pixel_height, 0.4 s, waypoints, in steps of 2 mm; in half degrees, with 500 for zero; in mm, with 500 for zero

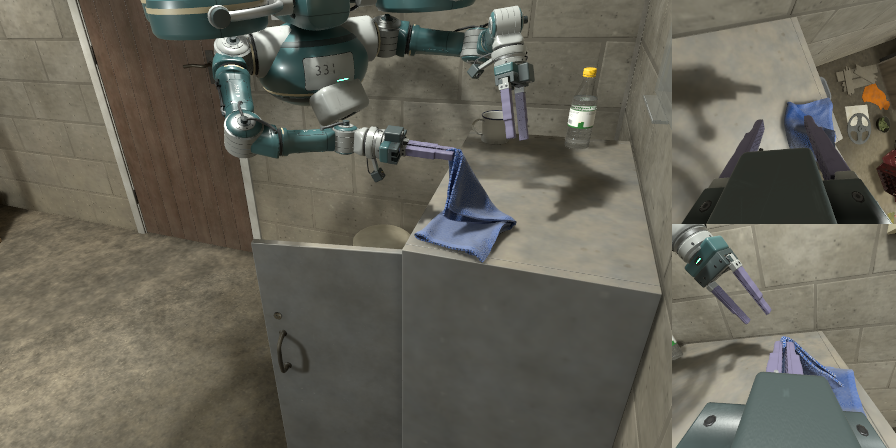R 208 386 958, 93 7 -36, -37 21 -91, 4. L 352 356 972, 5 88 -47, -64 -33 -69, 59. Camera 1435, -3 49 87, 100 7 0

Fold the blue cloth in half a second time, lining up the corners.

R452148527480496506496 L516132539500500500500
